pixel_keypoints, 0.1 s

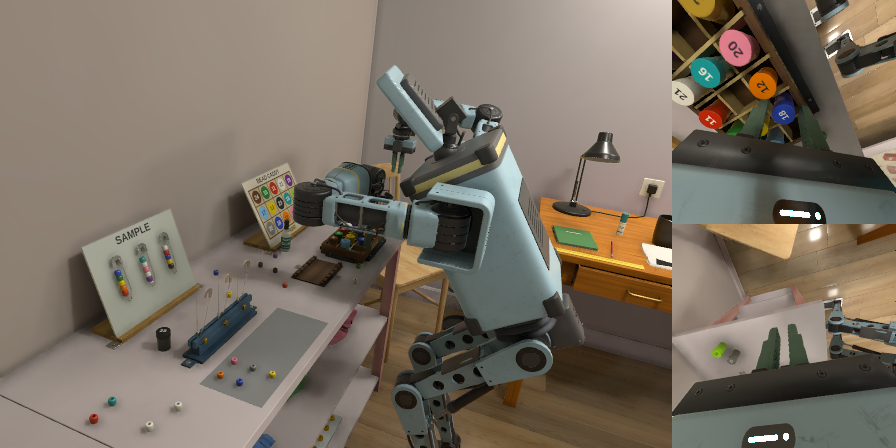R 230 -207 1862, -9 92 39, 92 22 -33, 13. L 87 50 1560, -8 92 39, 39 39 -84, 42. Base. Camera 677, 8 -92 -38

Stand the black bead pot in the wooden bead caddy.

R563371500 L530463496
